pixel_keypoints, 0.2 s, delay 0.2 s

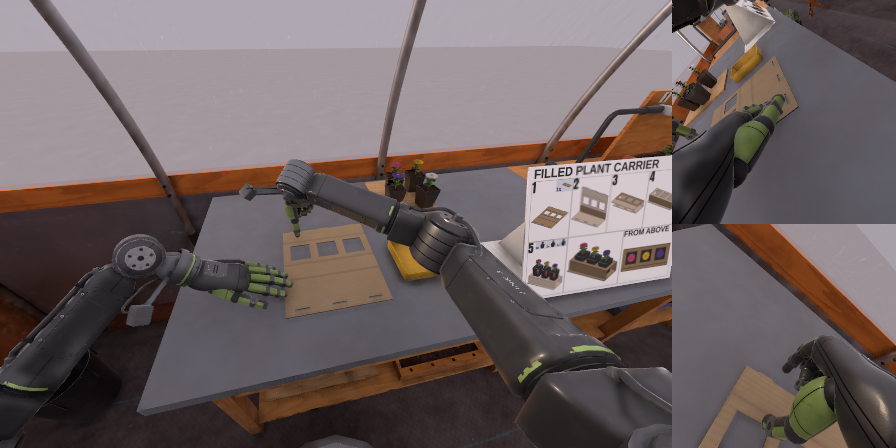R -112 1 666, 0 77 64, -20 -62 76, 37, tips 15 11 124, 15 82 125, 6 44 75, -10 40 66, -21 39 59. L -203 180 523, 9 73 68, -97 23 -11, 28, tips 55 -104 74, 26 -140 101, 5 -153 102, -17 -145 97, -39 -120 89. Base. Camera 1283, 0 -77 -64

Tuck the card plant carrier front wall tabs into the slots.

R453444505459509506458490505m500500500r499500500l501500501 L386572499396623498420614500t500500500i500497495m500500500r500500500l500498497 B500500500
